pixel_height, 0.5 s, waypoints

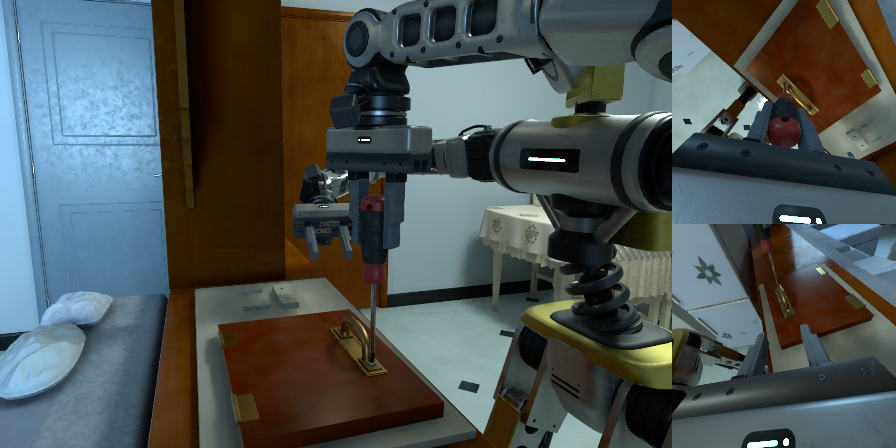R -8 184 763, 16 41 -90, -98 0 -17, 45. L 45 104 517, 0 100 -1, -77 0 64, 33. Base. Camera 298, 0 17 98, 100 0 0

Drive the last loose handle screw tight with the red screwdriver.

R330251114 L373236191500586499467 B500500500
